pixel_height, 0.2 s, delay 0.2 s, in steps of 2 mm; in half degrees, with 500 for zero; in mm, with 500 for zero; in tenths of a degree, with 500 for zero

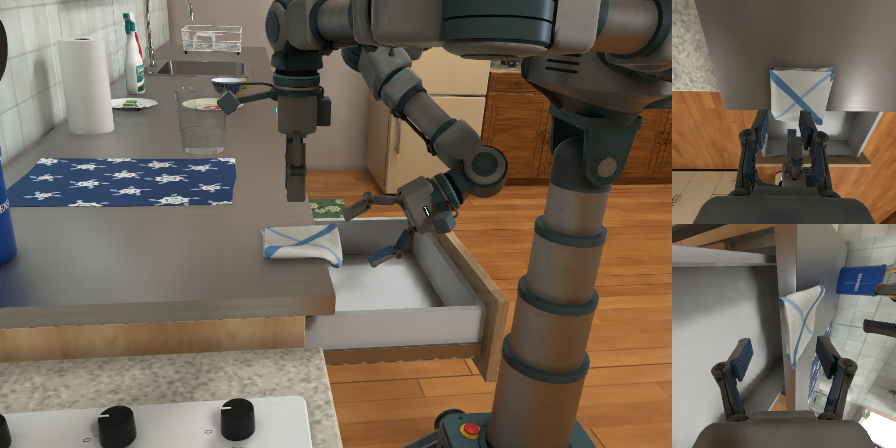R 52 368 836, -86 50 -11, -49 -87 -6, 80. L -49 271 795, 0 100 1, -12 -1 99, 40. Base. Camera 1290, 1 38 92, 100 -4 0

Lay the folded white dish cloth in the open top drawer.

R325240458499499500490 L310200514500501499517 B500500500
